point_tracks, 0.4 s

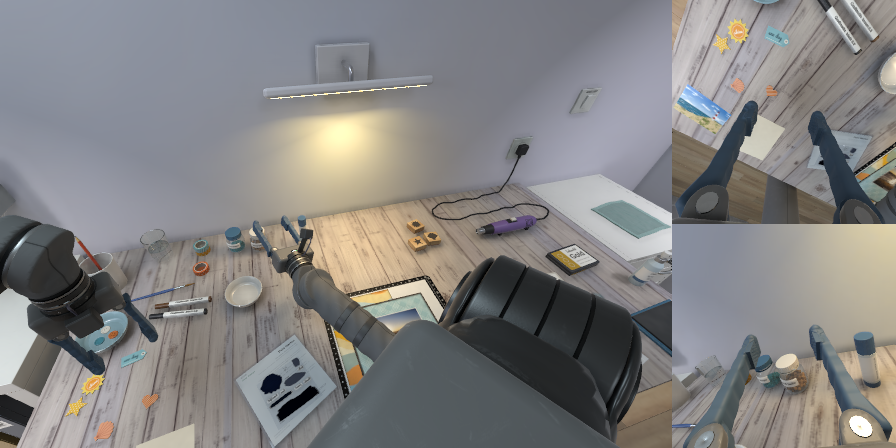R -185 3 816, -53 -60 60, 82 -18 55, 70. L -386 225 520, 0 75 66, 75 -44 50, 72. Camera 684, 0 -75 -66
0: (288.7, 251.7, 0.744)
1: (255.2, 227.0, 0.791)
2: (284.7, 221.3, 0.841)
10: (84.8, 310.1, 0.440)
11: (149.9, 330.6, 0.542)
12: (93.6, 363.6, 0.497)

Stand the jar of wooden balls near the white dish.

0: (300.7, 246.2, 0.775)
1: (259.4, 235.8, 0.808)
2: (283.3, 222.3, 0.865)
10: (84.6, 310.3, 0.440)
11: (149.7, 330.7, 0.543)
12: (93.3, 363.8, 0.497)
